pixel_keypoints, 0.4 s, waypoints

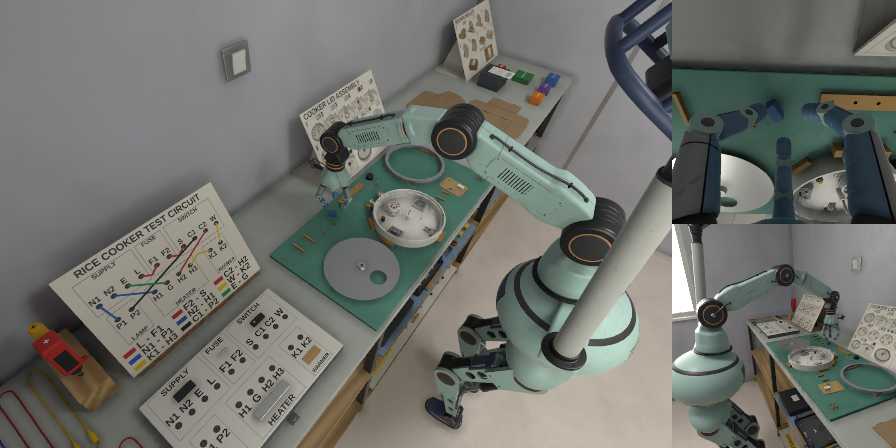R -7 -74 1281, -3 67 74, 91 -28 30, 41, tips 0 -28 146, 25 15 146, -25 14 146. Base. Camera 967, 4 -67 -74

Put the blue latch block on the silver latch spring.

R498434519487479517506470519t500499500i501501500m500500500 B500500500
